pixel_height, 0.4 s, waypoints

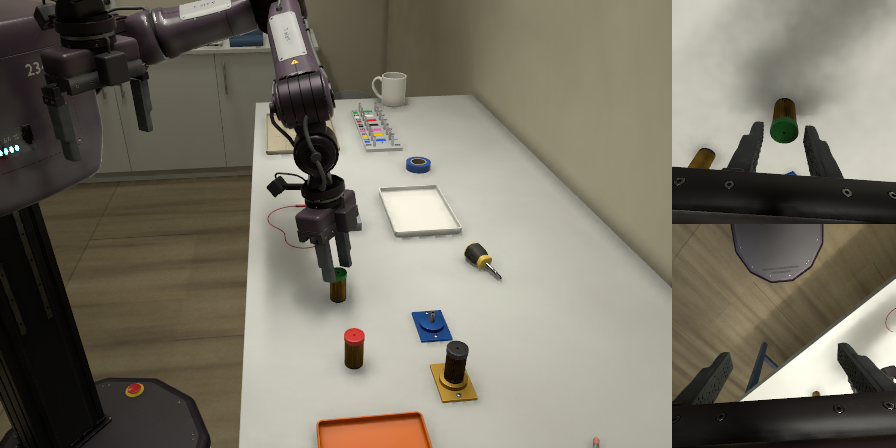R -305 277 703, 0 100 0, 52 0 86, 110. L 0 536 762, 15 98 -9, 52 0 85, 41. Camera 600, 0 51 86, 100 0 0

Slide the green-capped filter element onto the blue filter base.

R109135323500500500500 L336268062500500500460
